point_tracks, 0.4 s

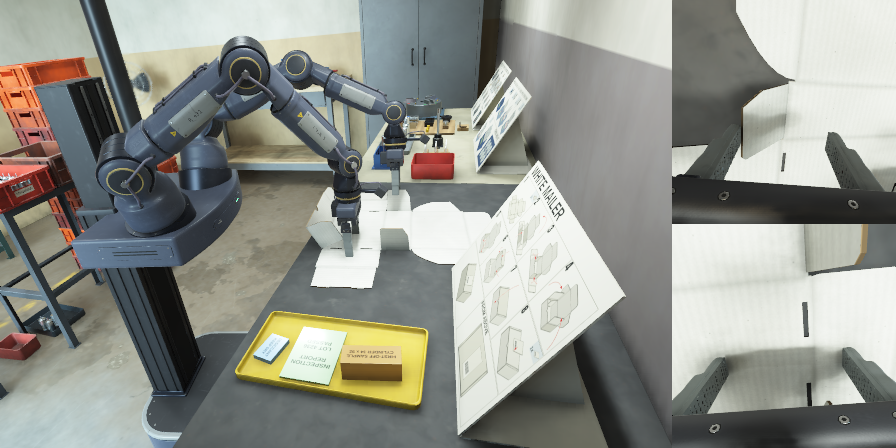R 44 44 1058, 10 88 46, -18 47 -87, 110. L 184 -108 1204, 6 97 24, -19 24 -95, 81. Base. Camera 541, -9 -88 -46
0: (347.5, 198.5, 1.003)
1: (354.8, 227.8, 1.114)
2: (347.9, 252.2, 1.002)
10: (394.4, 147.7, 1.176)
11: (394.5, 190.4, 1.157)
12: (396.1, 185.1, 1.252)
base: (0.000, 0.000, 0.000)

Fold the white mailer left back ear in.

0: (346.8, 202.0, 1.007)
1: (353.9, 230.8, 1.118)
2: (346.9, 255.5, 1.005)
10: (393.0, 152.8, 1.108)
11: (393.0, 198.7, 1.097)
12: (394.8, 190.5, 1.190)
